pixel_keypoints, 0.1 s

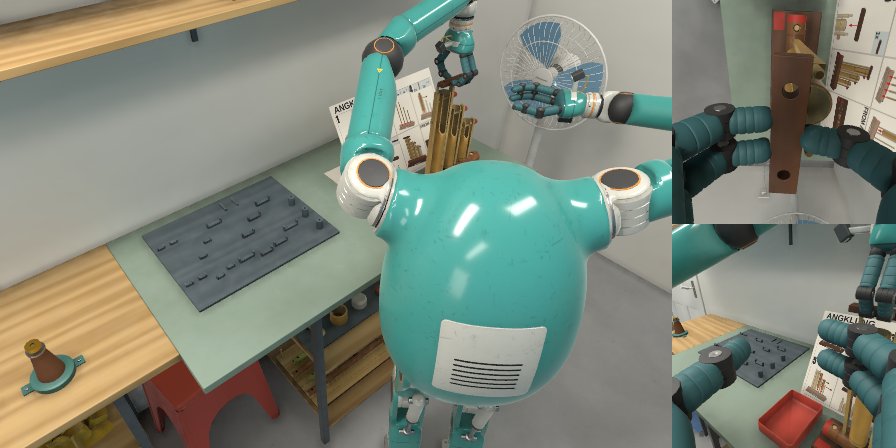R 437 -297 1177, -98 -12 16, 20 -66 73, 46, tips 0 -32 145, 12 31 147, -12 31 146. L 317 -382 1330, 2 76 65, -60 -51 61, 16, tips 0 18 129, 12 -14 130, -12 -15 130. Base. Camera 961, -2 -75 -66

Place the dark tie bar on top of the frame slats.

R732320500681325498679304502t500499500i500500499m500500500 L616222503608286500614290507t500496499i500504498m500505498 B500500500
